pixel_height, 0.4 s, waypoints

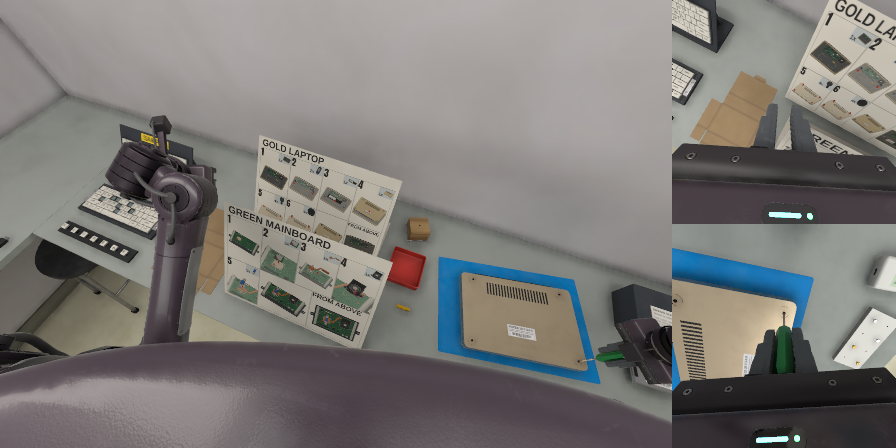R 611 692 78, -1 100 0, 8 0 -100, 18. L -288 484 401, -1 83 56, 100 0 1, 14. Base. Camera 813, 0 85 52, 100 0 0

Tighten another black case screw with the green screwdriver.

R609356120500610499483 L204183330 B500500500
